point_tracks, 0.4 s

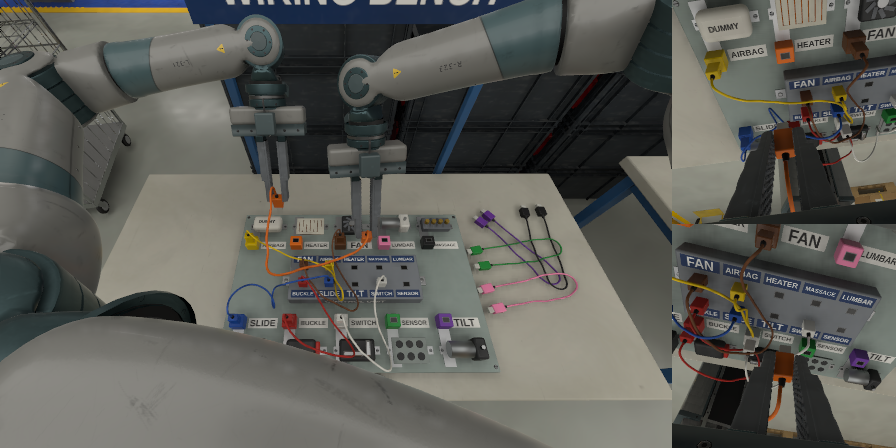R 59 12 535, 5 88 48, 100 -8 4, 19. L -119 -60 557, 1 90 43, 100 -1 1, 19. Base. Head 19 57. Camera 644, 0 -54 -84
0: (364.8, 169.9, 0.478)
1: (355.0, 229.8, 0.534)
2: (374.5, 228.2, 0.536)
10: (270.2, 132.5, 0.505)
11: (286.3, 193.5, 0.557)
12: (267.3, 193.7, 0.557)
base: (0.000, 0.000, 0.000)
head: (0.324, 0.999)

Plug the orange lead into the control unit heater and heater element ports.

0: (354.9, 200.2, 0.573)
1: (349.4, 251.4, 0.615)
2: (358.3, 251.3, 0.615)
10: (267.2, 131.6, 0.507)
11: (278.7, 192.7, 0.559)
12: (269.0, 192.8, 0.559)
